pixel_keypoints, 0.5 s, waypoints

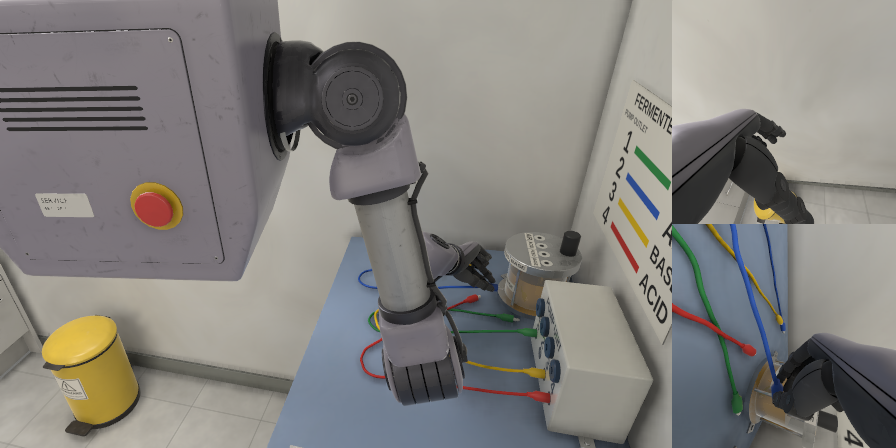R 339 134 989, 80 57 19, 11 -45 89, 7, tips 15 36 124, 22 61 125, 5 56 125, -12 43 56, -28 40 51. L -377 -137 1110, 7 83 56, 30 52 -80, 96, tips 15 12 123, 26 -105 124, 5 -106 125, -16 -106 122, -40 -102 103. Base. Camera 713, -4 -86 -50

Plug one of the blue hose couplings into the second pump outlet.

R612592422660650398659643395t503518493i499487495m500492496r500500500l500500500 L337349500351432500350403500 B500500500
